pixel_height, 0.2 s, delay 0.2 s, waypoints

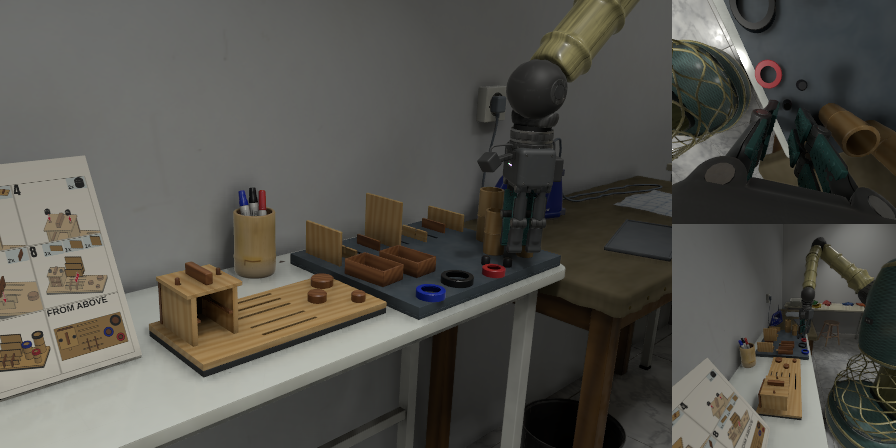R 298 310 1006, 0 100 1, -6 -1 100, 24. Camera 377, 1 28 96, 100 -2 0

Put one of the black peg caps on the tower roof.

R515251043500500499503
